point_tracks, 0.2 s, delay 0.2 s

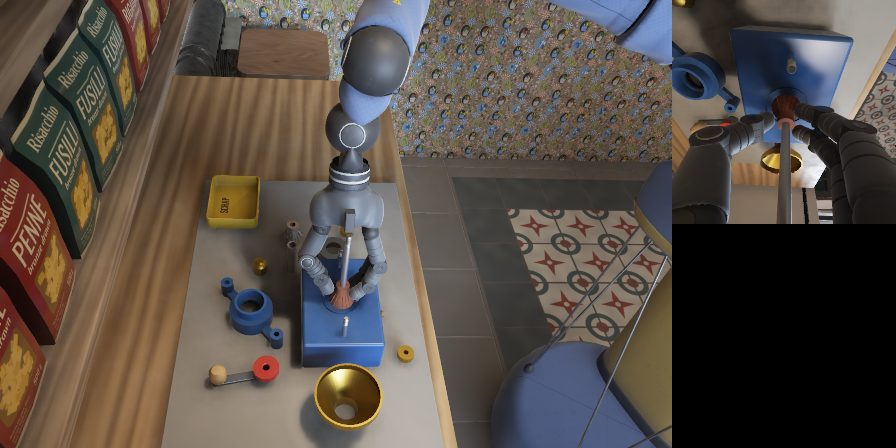R 9 96 910, -5 88 48, 100 1 9, 23, tips 0 -23 177, 15 22 178, -15 22 178. Camera 843, 7 -69 -72
0: (345.2, 216.8, 0.853)
1: (327.4, 282.1, 0.908)
2: (353.6, 282.2, 0.912)
3: (0.000, -0.023, 0.177)
4: (0.015, 0.022, 0.178)
5: (-0.015, 0.022, 0.178)

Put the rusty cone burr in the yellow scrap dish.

0: (345.1, 216.2, 0.853)
1: (331.2, 281.6, 0.909)
2: (349.6, 281.7, 0.912)
3: (0.000, -0.018, 0.177)
4: (0.015, 0.018, 0.178)
5: (-0.015, 0.013, 0.178)
